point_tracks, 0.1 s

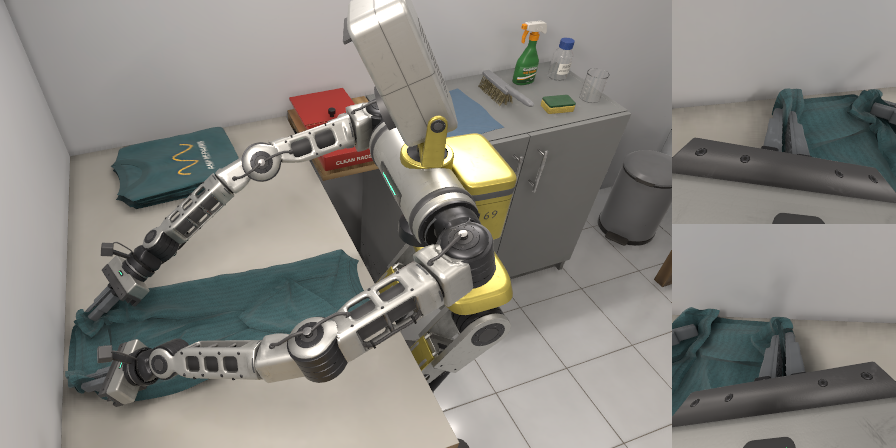R -533 195 1170, -69 72 -7, -62 -53 57, 7. L -481 312 1042, -87 32 37, 6 -68 73, 7. Base. Camera 1748, -1 -73 -68
0: (132.0, 271.8, 1.179)
1: (95.3, 315.4, 1.162)
2: (90.9, 307.8, 1.177)
10: (134.8, 368.4, 0.997)
11: (92.8, 375.8, 1.052)
12: (87.4, 388.0, 1.032)
base: (0.000, 0.000, 0.000)

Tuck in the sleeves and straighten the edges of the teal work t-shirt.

0: (132.2, 274.6, 1.181)
1: (95.9, 318.2, 1.167)
2: (91.6, 310.2, 1.183)
10: (135.0, 370.0, 1.003)
11: (93.4, 378.1, 1.057)
12: (88.1, 390.5, 1.037)
